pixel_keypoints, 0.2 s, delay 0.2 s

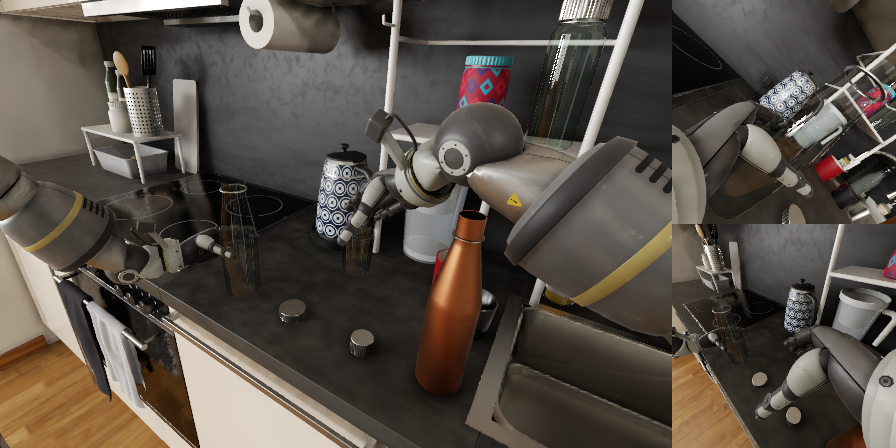R 17 -4 460, -64 65 41, 15 -42 90, 81, tips 13 -10 103, 18 89 104, 3 90 105, -11 90 102, -24 88 86. L -183 36 670, 99 9 -14, -16 42 -90, 81, tips 13 11 103, 18 -89 104, 3 -89 106, -10 -90 102, -23 -87 86. Camera 433, 3 -90 -43

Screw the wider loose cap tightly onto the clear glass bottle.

R566414498490528489501479492 L330512507t500498501i500500500m500501500r500500500l500500500
